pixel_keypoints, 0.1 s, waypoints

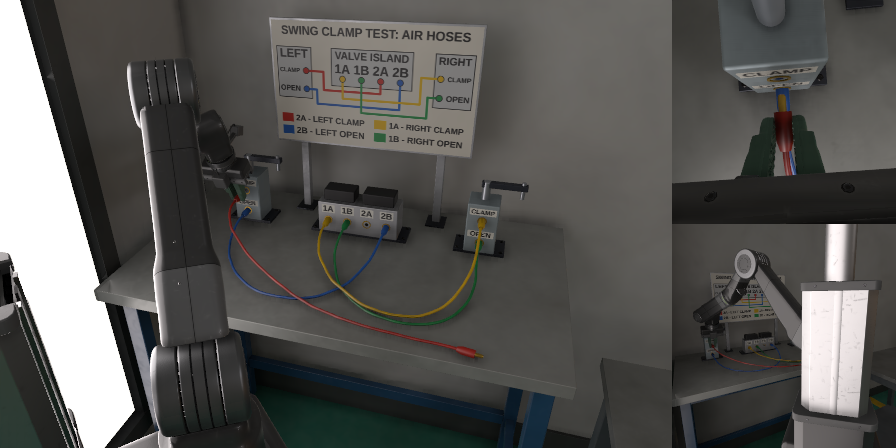R -248 -74 1376, 14 59 79, 95 13 -27, 14. Base. Camera 1562, -2 -87 -49

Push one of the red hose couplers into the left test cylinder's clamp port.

R389405507400453505407454508 B500500500
